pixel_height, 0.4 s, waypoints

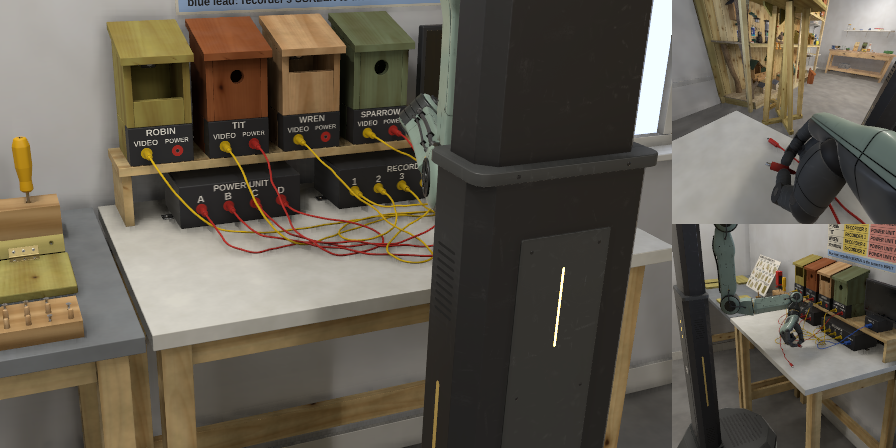R 346 575 1529, 40 86 32, 62 0 -78, 0, tips 22 41 128, 25 66 130, 8 54 76, -13 52 68. Base. Camera 630, 1 36 93, 100 -1 0

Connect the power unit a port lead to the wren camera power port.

R510204079501489500501t501503499i501496498m500500500r500499500 B500500500
